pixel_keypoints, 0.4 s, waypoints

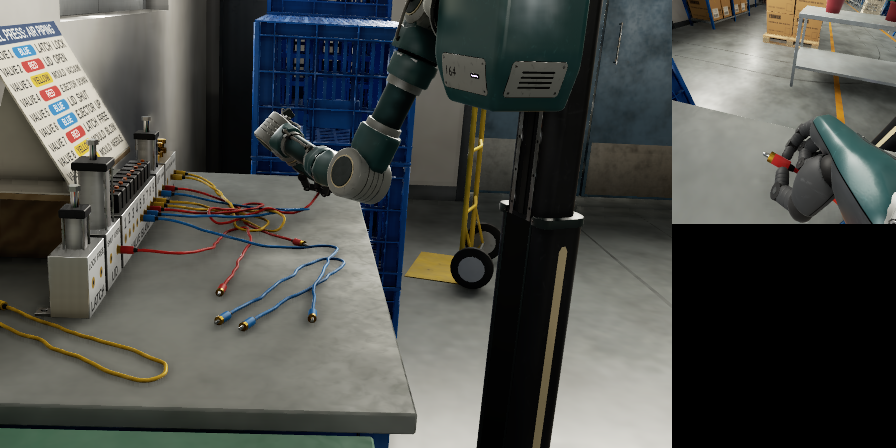R -36 -76 1879, -2 68 73, 100 6 -2, 2, tips 18 34 106, 19 58 108, 7 43 65, -9 40 59, -21 40 53. Base. Camera 492, 5 -96 -28

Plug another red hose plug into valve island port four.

R485396499482451500488450500t501503498i501494497m500501498r499503498l500502498 B500500500
